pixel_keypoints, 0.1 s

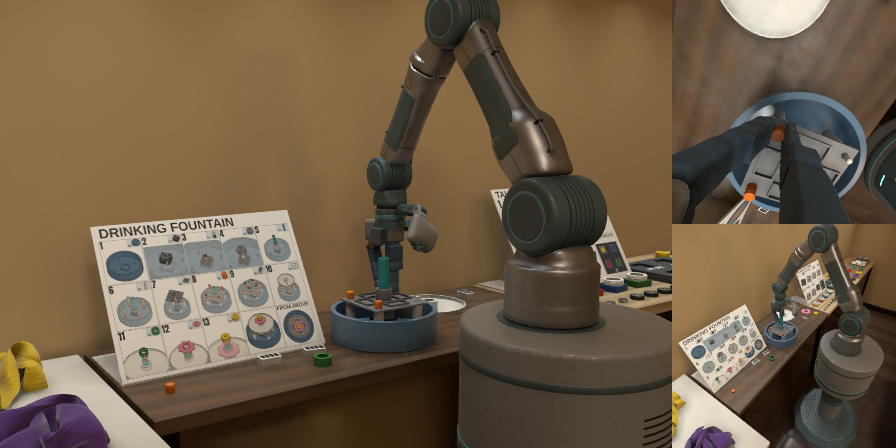R 119 139 1640, 2 99 12, 64 8 -76, 14. Base. Camera 470, -1 -99 -14

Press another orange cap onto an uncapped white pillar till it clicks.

R552512501550593497556595504 B500500500
